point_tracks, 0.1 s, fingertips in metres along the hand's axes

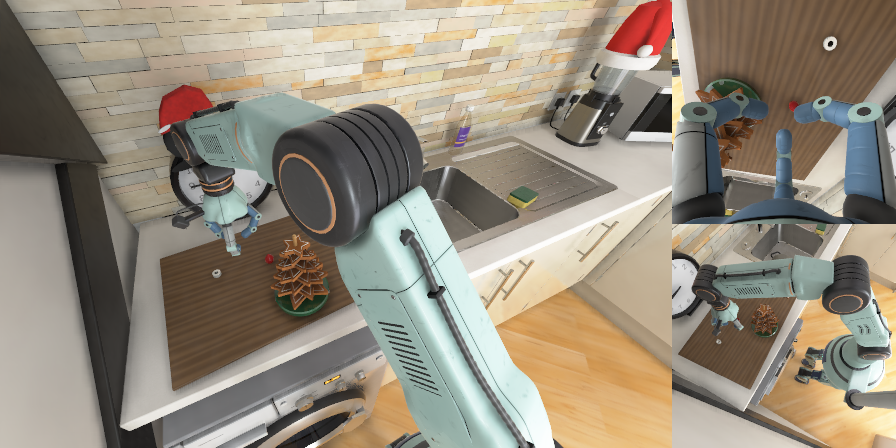R -229 40 643, 1 74 67, -24 -65 72, 29, tips 0 -26 133, 18 10 131, -18 10 131. Base. Camera 1539, 0 -74 -68
0: (222.4, 199.2, 0.563)
1: (236.6, 247.8, 0.626)
2: (237.0, 233.3, 0.661)
3 thumb: (0.000, -0.026, 0.133)
4 index: (0.018, 0.010, 0.131)
5 middle: (-0.018, 0.010, 0.131)
base: (0.000, 0.000, 0.000)

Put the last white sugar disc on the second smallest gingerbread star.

0: (212.9, 211.8, 0.595)
1: (228.3, 257.2, 0.657)
2: (226.5, 242.4, 0.693)
3 thumb: (0.000, -0.024, 0.133)
4 index: (0.021, 0.011, 0.133)
5 middle: (-0.021, 0.012, 0.132)
